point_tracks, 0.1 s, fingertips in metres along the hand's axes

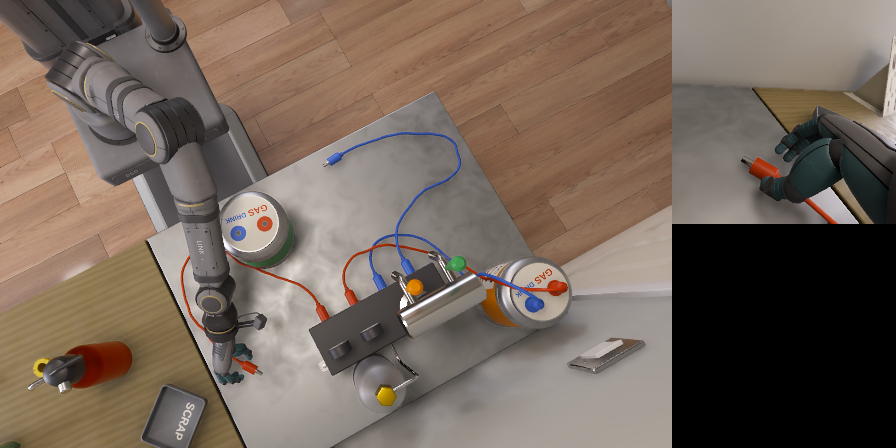R -195 299 1080, 35 41 84, -45 86 -23, 30, tips 13 18 104, 18 61 105, 3 61 105. Base. Camera 1146, 0 -17 -99
0: (210.9, 354.1, 0.979)
1: (248.2, 354.1, 1.086)
2: (236.4, 376.3, 1.074)
3 thumb: (0.013, 0.018, 0.104)
4 index: (0.018, 0.061, 0.105)
5 middle: (0.003, 0.061, 0.105)
base: (0.000, 0.000, 0.000)

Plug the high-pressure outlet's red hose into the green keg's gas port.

0: (212.4, 353.3, 0.993)
1: (248.1, 355.6, 1.099)
2: (238.6, 373.3, 1.089)
3 thumb: (0.013, 0.023, 0.104)
4 index: (0.018, 0.056, 0.105)
5 middle: (0.003, 0.056, 0.105)
